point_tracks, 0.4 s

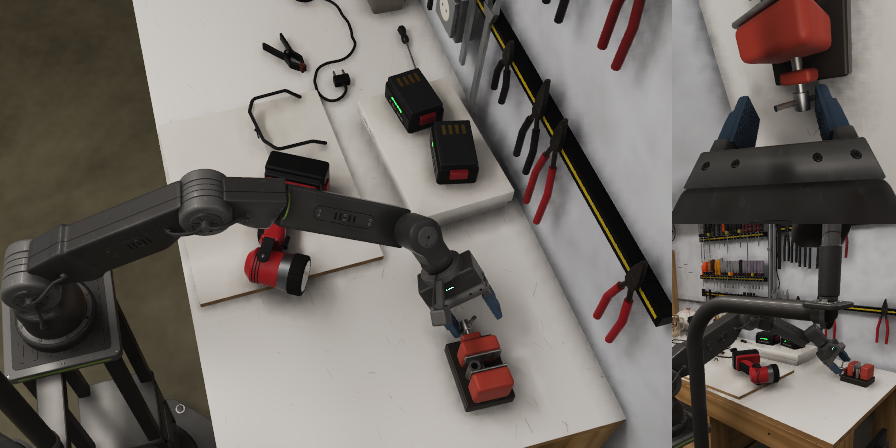R 225 151 1278, 54 74 40, -84 45 30, 64. Camera 1187, 0 -56 -83
0: (437.6, 262.3, 1.230)
1: (496.7, 304.7, 1.265)
2: (450.4, 325.9, 1.291)

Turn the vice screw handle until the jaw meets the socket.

0: (435.2, 252.8, 1.201)
1: (495.7, 296.4, 1.237)
2: (448.3, 318.4, 1.262)
